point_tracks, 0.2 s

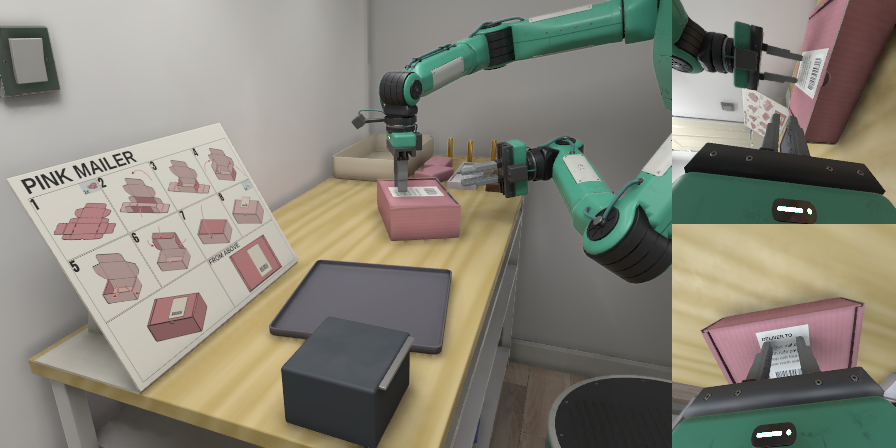R 146 -90 1159, 5 94 34, -6 -34 94, 36. L 278 -100 1090, -98 18 3, 17 92 35, 13. Base. Camera 407, -4 -94 -34
0: (399.6, 129.7, 1.118)
1: (401.9, 186.3, 1.133)
2: (397.6, 179.7, 1.185)
10: (522.3, 165.7, 1.087)
11: (466.7, 183.2, 1.096)
12: (465.3, 168.4, 1.084)
base: (0.000, 0.000, 0.000)

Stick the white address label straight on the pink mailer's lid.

0: (411.7, 126.4, 1.117)
1: (413.9, 183.1, 1.132)
2: (409.1, 176.6, 1.184)
10: (530.1, 166.8, 1.037)
11: (471.7, 184.7, 1.046)
12: (470.5, 169.2, 1.034)
